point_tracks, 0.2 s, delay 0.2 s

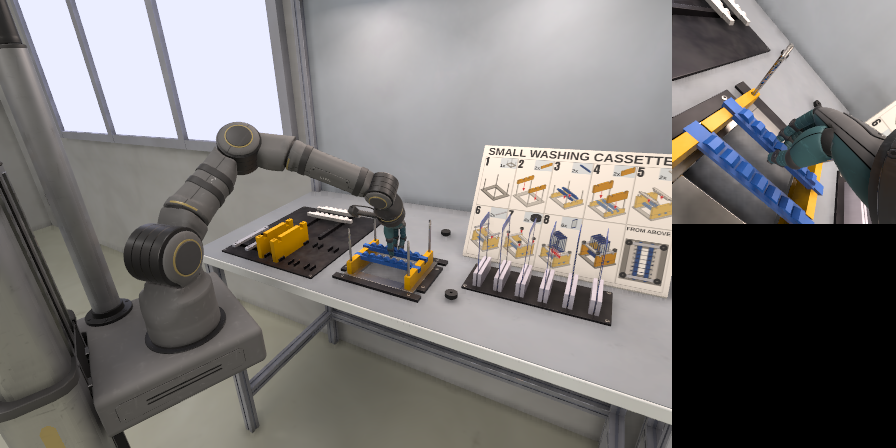R 148 69 971, 1 93 36, 55 -30 78, 11, tips 13 28 106, 18 52 106, 4 52 105. Base. Camera 502, -8 -91 -40
0: (395.0, 205.3, 0.928)
1: (390.1, 252.0, 0.959)
2: (395.4, 247.6, 0.983)
3: (0.013, 0.028, 0.106)
4: (0.018, 0.052, 0.106)
5: (0.004, 0.052, 0.105)
base: (0.000, 0.000, 0.000)

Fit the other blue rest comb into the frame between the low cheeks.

0: (395.1, 207.5, 0.930)
1: (391.2, 253.2, 0.965)
2: (394.6, 250.4, 0.981)
3: (0.014, 0.052, 0.097)
4: (0.017, 0.039, 0.102)
5: (0.004, 0.042, 0.101)
